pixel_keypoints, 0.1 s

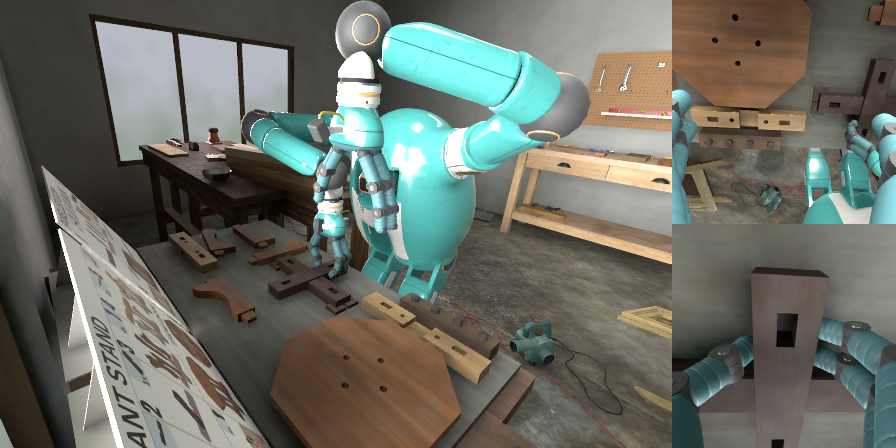R -22 109 832, -6 96 29, 74 23 -63, 38, tips 0 -27 144, 12 29 146, -12 26 146. L 21 -27 514, -6 93 36, -67 -31 68, 126, tips 0 75 145, 12 -74 147, -12 -74 147. Base. Camera 1248, 5 -93 -36

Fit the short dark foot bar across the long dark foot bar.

R493495500484559495497567506t500530488i500472490m500474491 L519353500 B500500500
